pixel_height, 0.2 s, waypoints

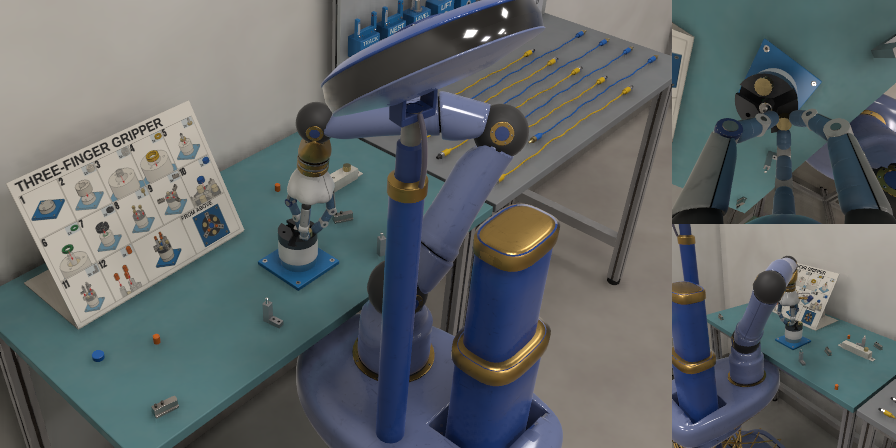R -47 1060 1376, -8 100 6, 76 10 -64, 16, tips 0 -16 147, 14 8 147, -13 8 147. Base. Camera 1170, 1 61 80, 100 -1 0

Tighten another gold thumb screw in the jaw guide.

R307227109500504500485t500502499i497498500m504498498 B500500500
